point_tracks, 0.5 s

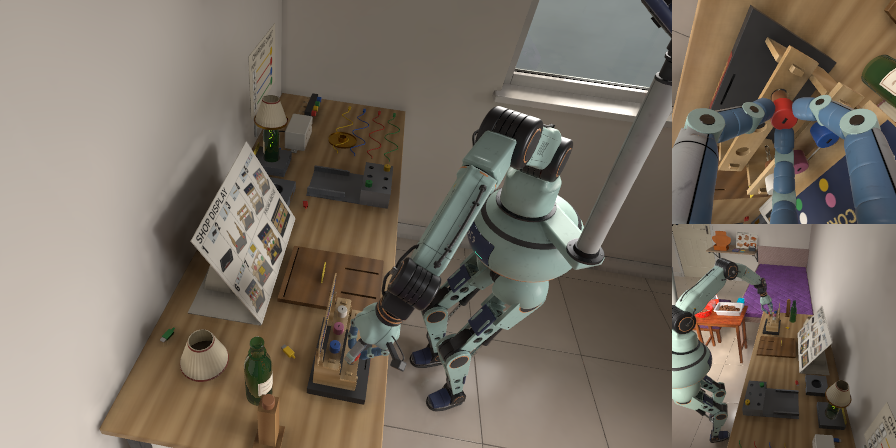R 44 274 984, -39 66 64, -91 -38 -15, 18, tips 0 -17 147, 15 8 146, -14 9 146. Base. Camera 971, 9 -75 -66
0: (380.4, 321.0, 0.907)
1: (363.3, 353.3, 0.987)
2: (347.4, 347.4, 0.981)
3: (0.000, -0.017, 0.147)
4: (0.015, 0.008, 0.146)
5: (-0.014, 0.009, 0.146)
base: (0.000, 0.000, 0.000)

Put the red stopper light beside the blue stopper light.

0: (378.7, 324.7, 0.916)
1: (358.8, 355.3, 0.994)
2: (349.2, 351.7, 0.991)
3: (0.000, -0.006, 0.142)
4: (0.002, -0.001, 0.139)
5: (-0.002, 0.001, 0.139)
